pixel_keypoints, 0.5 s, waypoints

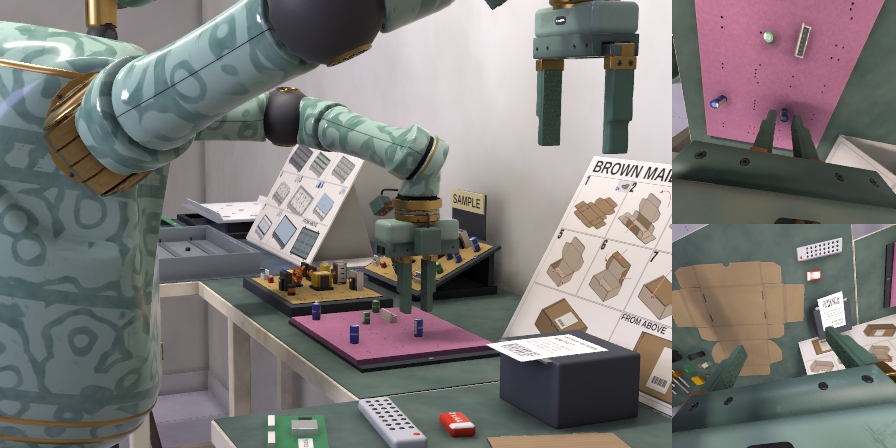R 229 -82 935, 0 99 14, -28 -14 95, 110. L 114 113 1419, 0 99 14, 93 -5 36, 22. Base. Camera 374, 0 -99 -14

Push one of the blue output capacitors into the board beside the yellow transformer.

R745174501 L583501497595623498568627498 B500500500
